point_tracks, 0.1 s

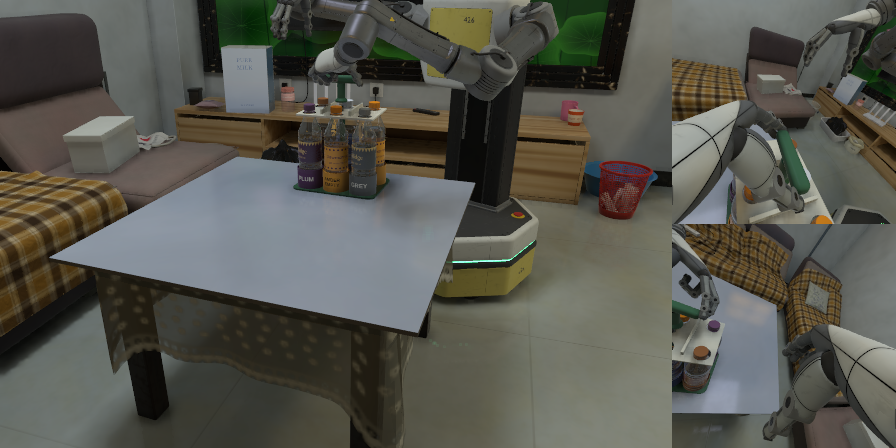R -119 -571 1598, 0 91 41, -69 30 -66, 99, tips 9 -6 134, 25 109 135, 7 108 135, -11 109 131. L 12 -388 1428, 29 31 91, 93 14 -34, 94, tips 10 3 134, 26 -107 135, 7 -107 135, -11 -46 60. Base. Camera 1022, 0 -92 -40
0: (294.0, -11.2, 1.549)
1: (309.7, 31.3, 1.637)
2: (280.4, 33.8, 1.559)
3: (0.009, -0.006, 0.134)
4: (0.025, 0.109, 0.135)
5: (0.007, 0.108, 0.135)
6: (-0.011, 0.109, 0.131)
10: (325.8, 51.4, 1.319)
11: (359.5, 79.3, 1.409)
12: (319.8, 77.3, 1.448)
13: (0.010, 0.003, 0.134)
14: (0.026, -0.107, 0.135)
15: (0.007, -0.107, 0.135)
16: (-0.011, -0.046, 0.060)
base: (0.000, 0.000, 0.000)

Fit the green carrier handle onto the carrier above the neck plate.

0: (294.0, -11.2, 1.549)
1: (309.8, 31.3, 1.637)
2: (280.3, 33.7, 1.559)
5: (0.007, 0.109, 0.135)
10: (326.8, 53.0, 1.323)
11: (357.7, 80.3, 1.416)
12: (323.3, 78.4, 1.450)
13: (0.010, -0.036, 0.133)
14: (0.025, -0.088, 0.138)
15: (0.006, -0.088, 0.135)
